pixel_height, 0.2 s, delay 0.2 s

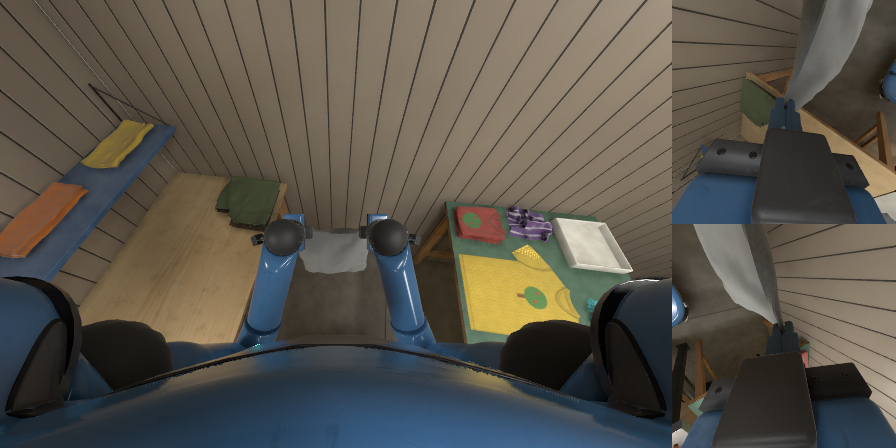R 108 585 347, 0 82 57, 0 -57 82, 4. L -108 586 347, 0 82 57, 0 57 -82, 3. Base. Head 0 58. Camera 968, 0 85 53, 100 0 0

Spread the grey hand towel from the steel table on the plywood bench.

R369248326487500500497 L301248326487500500498 B500500500
